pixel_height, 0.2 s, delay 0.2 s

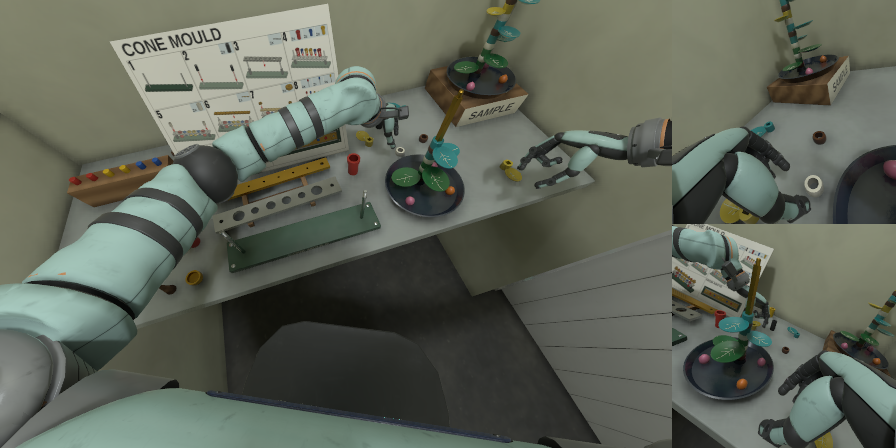R 362 343 279, -41 90 -13, -32 0 95, 20, tips 12 17 104, 13 62 105, 6 37 62. L 136 408 456, 40 91 -12, -29 0 -96, 21, tips 13 -16 105, 13 -62 105, 5 -37 62. Base. Camera 465, -2 89 46, 100 3 0

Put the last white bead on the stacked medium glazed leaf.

R532173122500500500501t500500500i500499500m500500500 L397143035500500500499t500500500i500500500m500500500 B500500500
